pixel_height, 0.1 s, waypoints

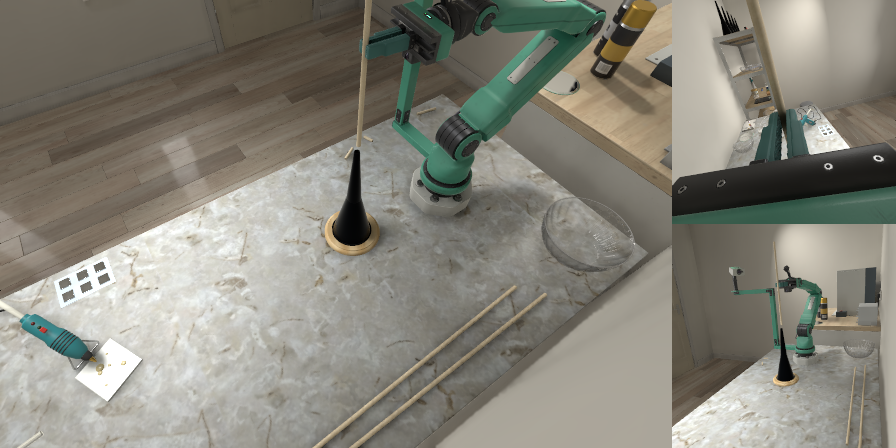R 55 339 571, -88 0 -48, -48 0 88, 8. Camera 871, 0 82 57, 100 0 0

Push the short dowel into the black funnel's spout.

R369051524500500500492
